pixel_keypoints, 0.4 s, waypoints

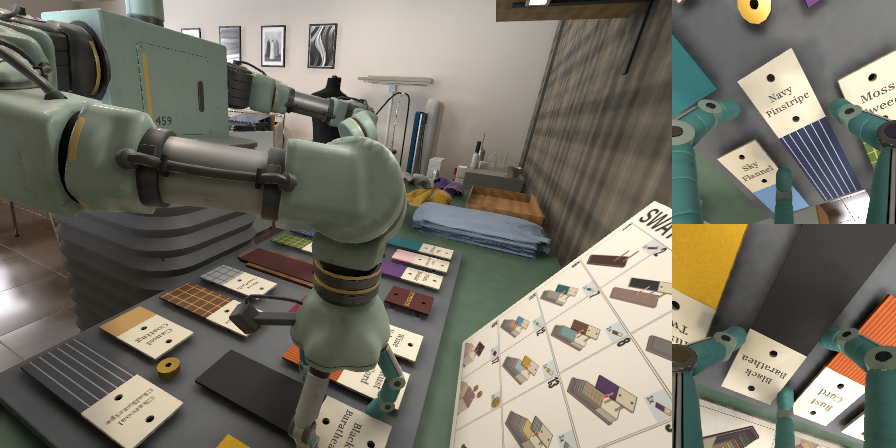R -4 199 337, -8 94 34, 43 -27 86, 75, tips 0 -47 147, 38 23 147, -38 24 147. L 31 13 801, -8 94 33, -44 27 -86, 92, tips 0 55 147, 47 -27 147, -47 -27 147. Base. Camera 330, 8 -94 -34

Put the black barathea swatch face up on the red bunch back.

R506617486478807511511724469t500508499i498496499m503495498 L516437500501517496520497504t500500500i500500500m500499500 B500500500
